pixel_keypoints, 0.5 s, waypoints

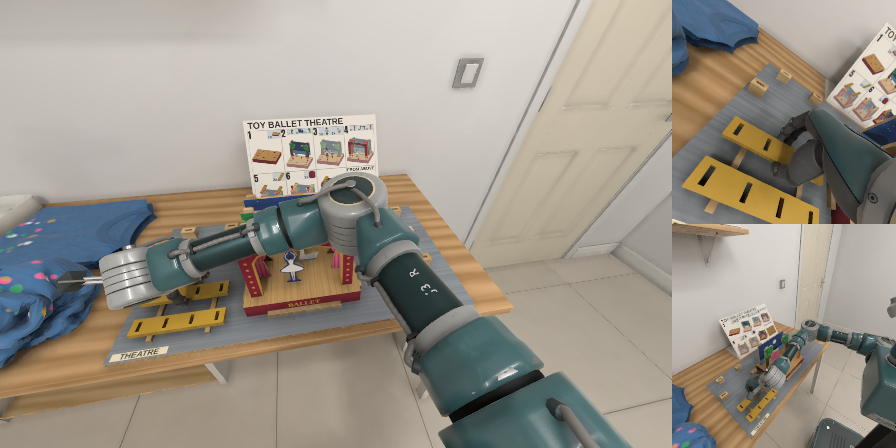R -332 150 544, -11 74 66, -16 -67 73, 29, tips 15 24 124, 24 68 125, 7 68 125, -10 41 58, -22 40 53. Base. Head -17 40. Camera 501, 0 -77 -64

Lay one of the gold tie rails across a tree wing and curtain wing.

R341490500357561506357545483t502515497i499492498m500493498r499502498l500501498 B500500500 E500500
